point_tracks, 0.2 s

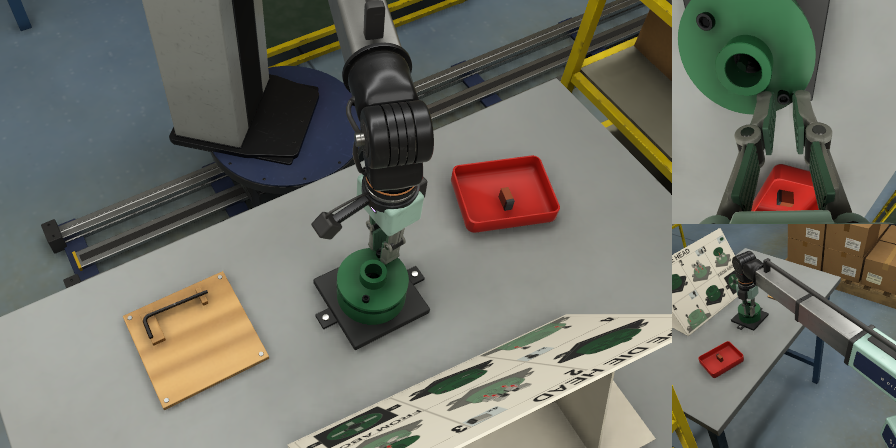R 65 29 1031, -1 56 83, -56 -68 46, 14. Base. Camera 944, 1 -56 -83
0: (388.9, 191.8, 0.932)
1: (390.7, 253.7, 1.023)
2: (375.7, 236.1, 1.039)
base: (0.000, 0.000, 0.000)

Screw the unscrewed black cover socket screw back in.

0: (385.0, 189.5, 0.933)
1: (391.9, 245.4, 1.030)
2: (367.4, 239.8, 1.035)
